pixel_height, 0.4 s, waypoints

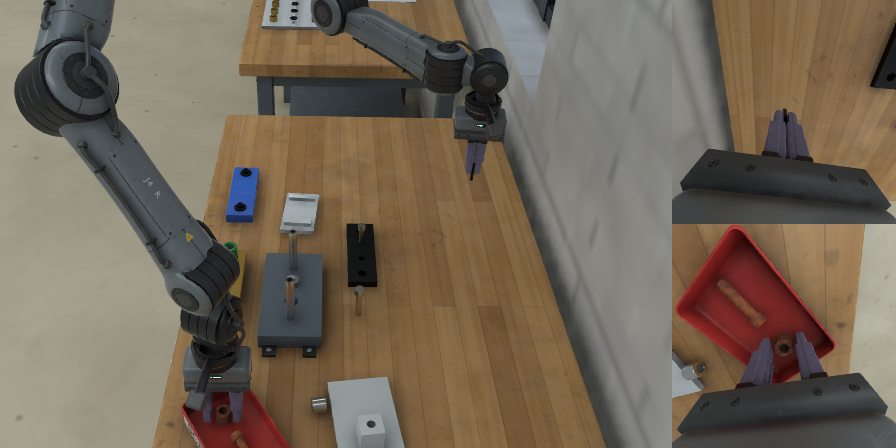R -155 935 720, 0 100 0, -100 0 -2, 34. L 295 821 1247, 0 100 0, -99 0 10, 5. Base. Camera 963, 1 62 79, 100 -2 0

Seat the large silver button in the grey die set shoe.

R223404042500496498502 L472164142500500500495 B500500500
